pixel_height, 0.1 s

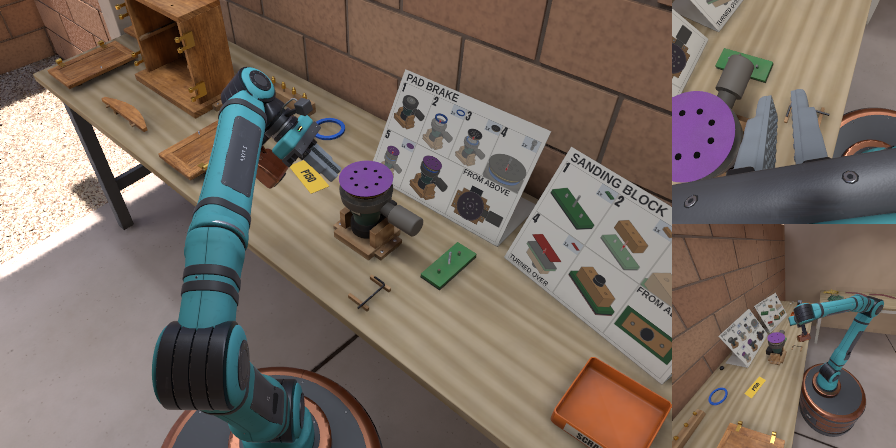R -48 770 905, 70 64 -31, -31 -13 -94, 13. Base. Camera 1084, -4 71 70, 100 5 0

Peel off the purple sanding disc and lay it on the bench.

R331169303467465492500 B500500500
